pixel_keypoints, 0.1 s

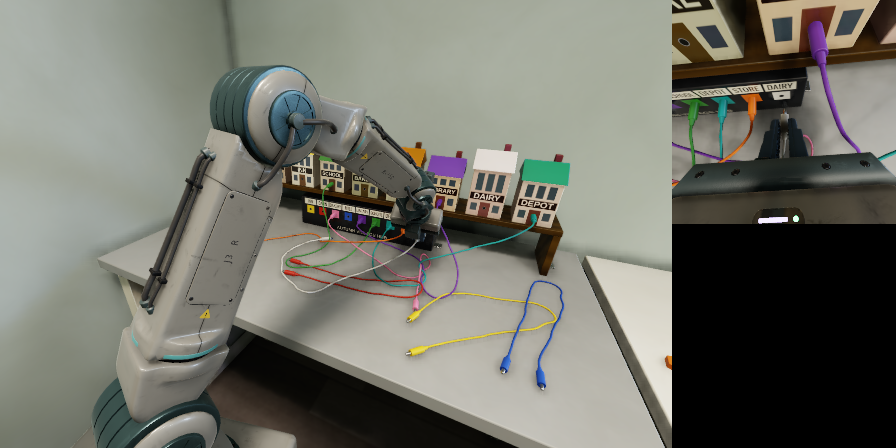R 214 30 783, 28 45 85, 90 20 -39, 10. Base. Camera 430, 1 -90 -43

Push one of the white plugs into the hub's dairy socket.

R578482504576514501584515507 B500500500
